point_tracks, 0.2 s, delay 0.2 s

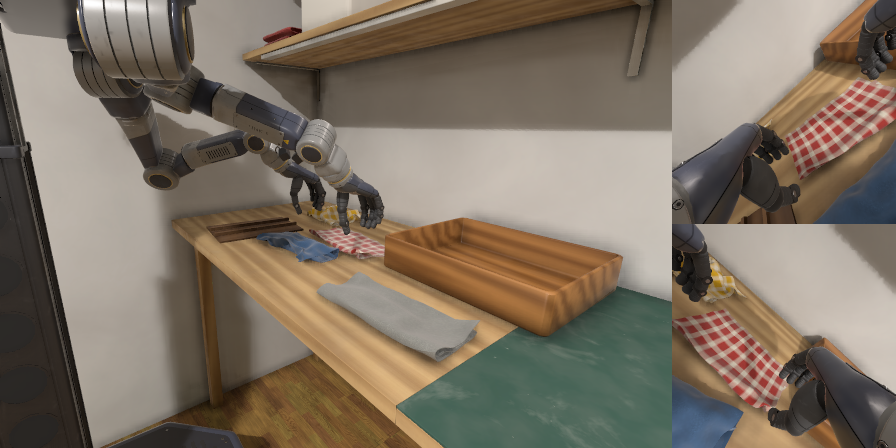R 47 3 853, 6 94 32, 74 -26 63, 45, tips 15 17 124, 21 77 125, 4 77 126, -12 78 122, -28 79 109. L -77 -46 1020, 7 95 31, -87 21 -44, 45, tips 15 -17 124, 21 -76 126, 4 -77 125, -12 -77 122, -28 -79 109. Base. Camera 1070, 1 -96 -27
0: (352.9, 174.4, 0.814)
1: (345.2, 227.9, 0.833)
2: (364.3, 220.8, 0.873)
3: (0.015, 0.017, 0.124)
4: (0.021, 0.077, 0.125)
5: (0.004, 0.077, 0.126)
6: (-0.012, 0.078, 0.122)
7: (-0.028, 0.079, 0.109)
10: (303.8, 164.5, 0.984)
11: (297.5, 208.9, 1.006)
12: (318.2, 204.6, 1.035)
13: (0.015, -0.017, 0.124)
14: (0.021, -0.076, 0.126)
15: (0.004, -0.077, 0.125)
16: (-0.012, -0.077, 0.122)
17: (-0.028, -0.079, 0.109)
base: (0.000, 0.000, 0.000)

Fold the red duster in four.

0: (353.1, 179.8, 0.815)
1: (347.2, 232.5, 0.838)
2: (362.8, 226.5, 0.871)
3: (0.015, 0.023, 0.124)
4: (0.021, 0.072, 0.125)
5: (0.004, 0.071, 0.126)
6: (-0.012, 0.073, 0.122)
7: (-0.028, 0.074, 0.109)
10: (305.8, 169.1, 0.989)
11: (301.1, 212.7, 1.014)
12: (317.9, 209.2, 1.037)
13: (0.015, -0.023, 0.124)
14: (0.021, -0.069, 0.126)
15: (0.004, -0.072, 0.125)
16: (-0.012, -0.072, 0.122)
17: (-0.028, -0.073, 0.109)
